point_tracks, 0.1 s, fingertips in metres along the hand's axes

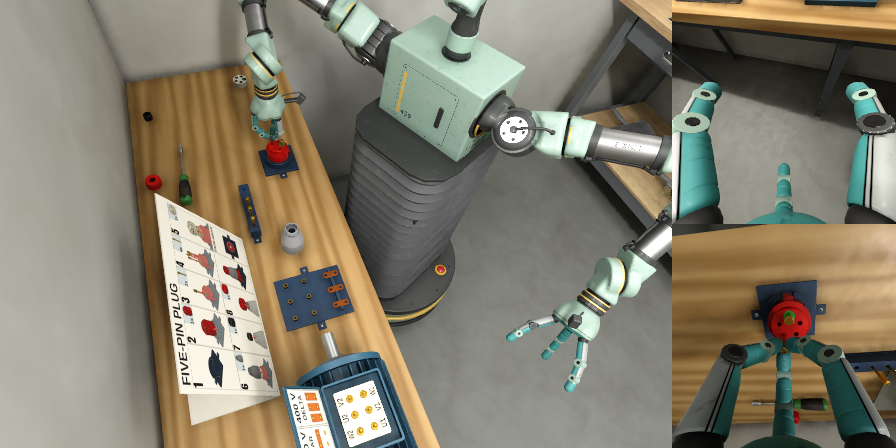R -187 -260 1210, -5 53 84, -28 80 -53, 4, tips 0 -10 146, 9 5 146, -9 5 146. L 463 301 940, -56 80 21, -81 -58 3, 142, tips 0 82 147, 71 -41 147, -71 -41 147. Base. Camera 992, 6 -55 -84
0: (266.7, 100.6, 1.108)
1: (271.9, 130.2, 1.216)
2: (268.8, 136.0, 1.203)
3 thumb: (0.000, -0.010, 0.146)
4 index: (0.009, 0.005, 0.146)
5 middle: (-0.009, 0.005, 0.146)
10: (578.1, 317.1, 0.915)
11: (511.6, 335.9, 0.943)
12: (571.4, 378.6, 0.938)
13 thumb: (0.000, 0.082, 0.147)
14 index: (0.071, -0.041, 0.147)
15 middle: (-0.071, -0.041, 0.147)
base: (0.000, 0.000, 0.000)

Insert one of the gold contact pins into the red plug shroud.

0: (267.4, 106.8, 1.126)
1: (272.1, 136.0, 1.232)
2: (269.6, 140.8, 1.222)
3 thumb: (0.000, -0.001, 0.141)
4 index: (-0.006, -0.003, 0.137)
5 middle: (0.004, -0.003, 0.138)
10: (578.0, 317.2, 0.915)
11: (511.5, 336.0, 0.943)
12: (571.3, 378.8, 0.938)
